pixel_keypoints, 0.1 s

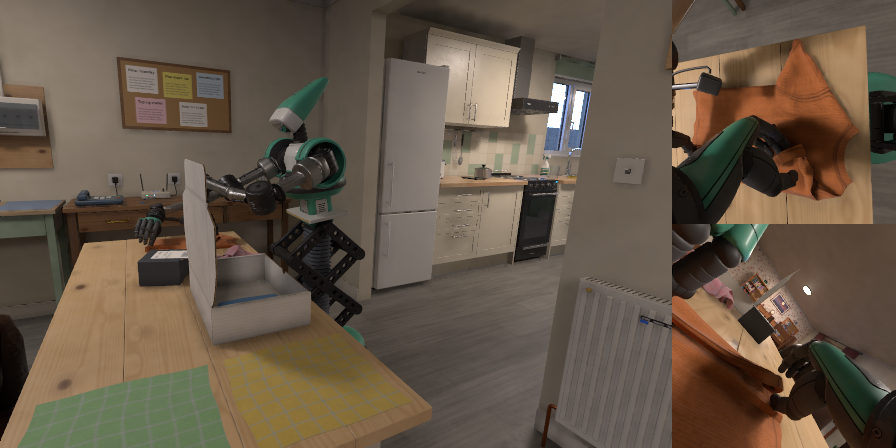R -672 74 1338, 1 86 -52, 37 -48 -79, 33, tips 15 22 124, 21 71 125, 4 71 125, -12 71 122, -28 73 109. L -491 47 1473, 53 84 -11, 72 -51 -48, 34, tips 15 -22 124, 21 -71 126, 4 -72 125, -13 -72 121, -27 -74 109. Base. Camera 1205, 3 -98 -21

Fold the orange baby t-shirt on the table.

R322486501314534504314522498t500500500i500500500m500501500r499499500l500500500 L362477500379511502373519498t500500500i500500500m500500500r500500500l500500500 B500500500
